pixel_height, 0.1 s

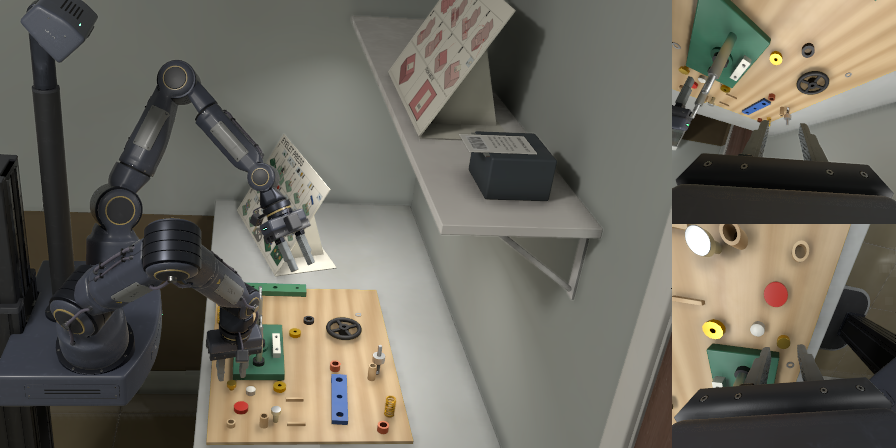R -142 1137 1430, -6 98 16, -94 0 -34, 38. L -6 993 1678, 47 75 -47, 71 0 71, 43. Base. Camera 1190, 4 47 88, 100 -8 0

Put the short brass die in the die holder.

R231372053 L307273155500520499500 B500500500
